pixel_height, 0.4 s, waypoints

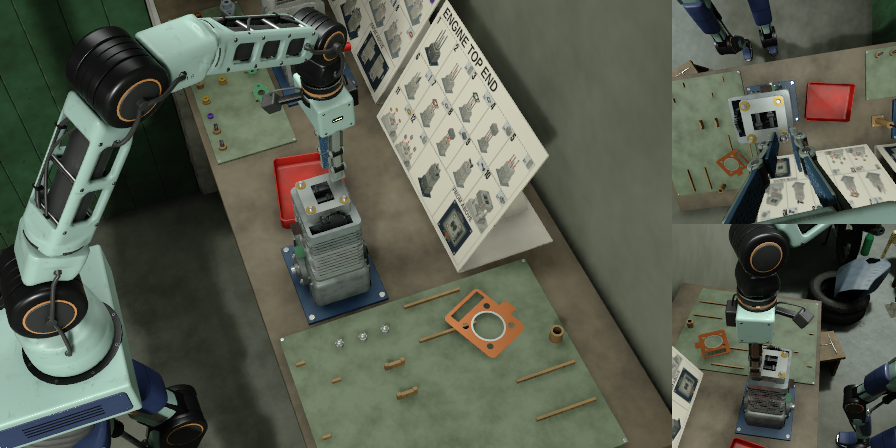R -86 1211 1028, 1 100 0, -43 1 90, 21. Base. Camera 1469, -5 80 60, 100 7 0

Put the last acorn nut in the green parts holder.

R332164257500500500500 B500500500
